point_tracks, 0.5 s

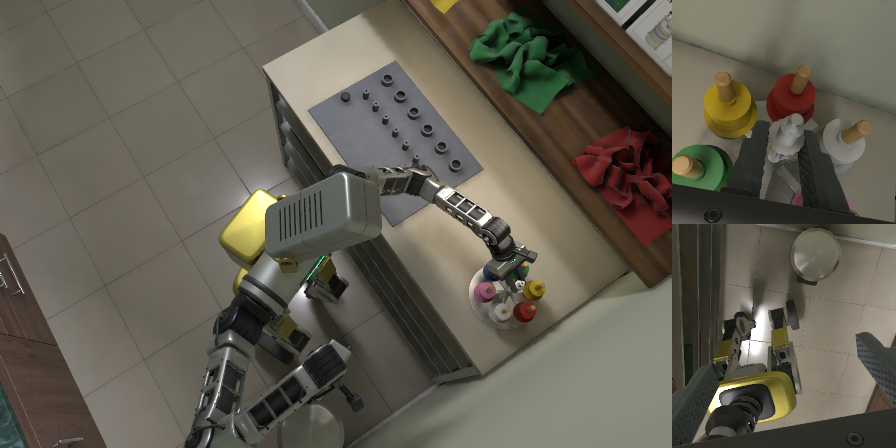R -21 320 1151, -1 32 95, -57 77 -27, 110. L 522 174 1542, 45 74 49, -76 61 -21, 24. Base. Camera 1666, 1 -32 -95
0: (325.0, 368.2, 1.038)
1: (342.6, 346.6, 1.169)
2: (307.7, 398.1, 1.134)
10: (504.3, 253.5, 1.483)
11: (511.4, 288.3, 1.538)
12: (522.0, 278.5, 1.547)
base: (0.000, 0.000, 0.000)

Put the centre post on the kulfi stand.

0: (324.9, 368.1, 1.038)
1: (342.6, 346.6, 1.169)
2: (307.7, 398.1, 1.134)
10: (503.2, 254.2, 1.490)
11: (511.7, 287.1, 1.546)
12: (519.3, 280.2, 1.553)
